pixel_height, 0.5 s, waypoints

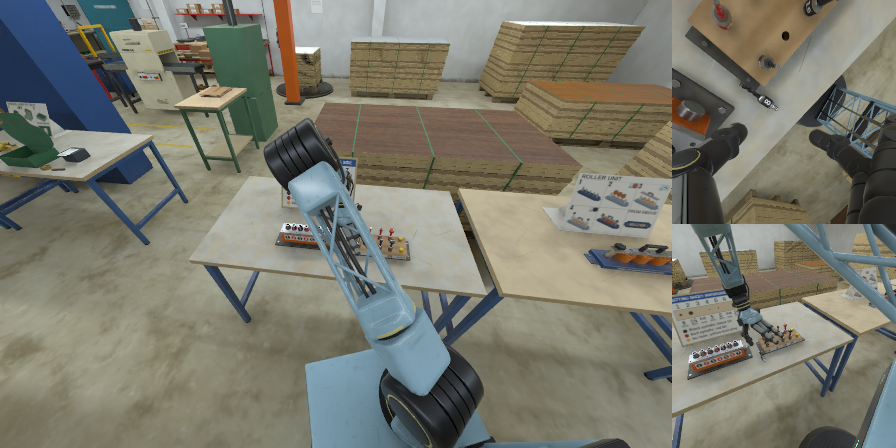R 48 776 661, 12 93 -34, 54 -35 -77, 78, tips 0 -59 176, 30 122 160, 0 42 173, -30 123 158. Camera 908, 0 71 71, 100 0 0

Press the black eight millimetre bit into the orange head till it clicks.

R347243119501470509467t500518488i500503497m500484488r500502499
